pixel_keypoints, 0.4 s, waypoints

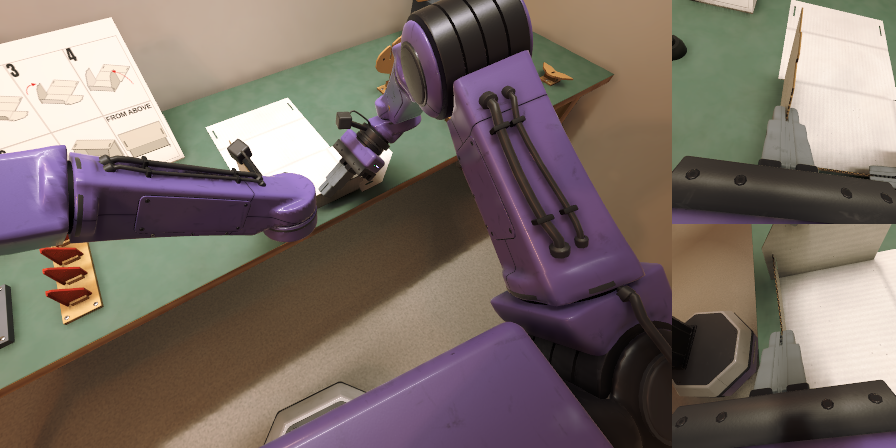R -17 -72 685, -65 69 31, -53 -71 47, 1. L -150 -62 620, -41 -19 89, 85 -44 29, 1. Camera 579, 0 -55 -83

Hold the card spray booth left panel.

R529383500495458494486439507 L435462501425448500417453502
